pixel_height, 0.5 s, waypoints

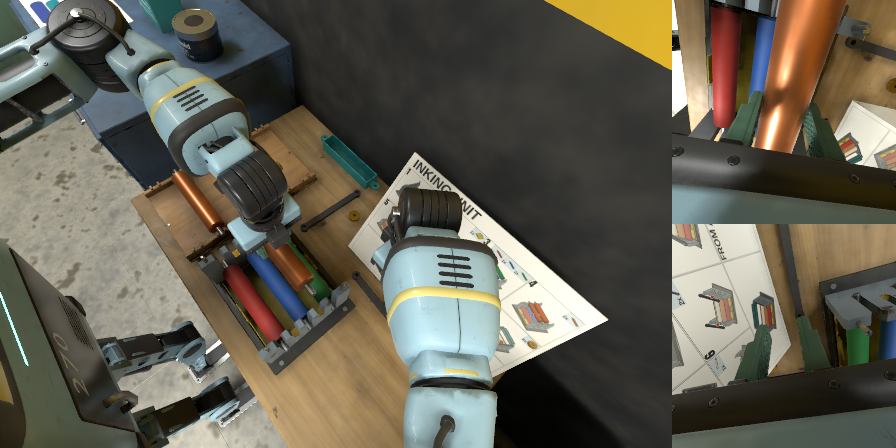R 135 565 192, 1 100 -1, -79 0 -61, 29. L -97 566 235, 0 100 0, 77 0 64, 44. Base. Camera 744, 4 89 45, 100 -4 0

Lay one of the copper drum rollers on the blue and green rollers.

R393266178500500500500 L285263125500500500490 B500500500
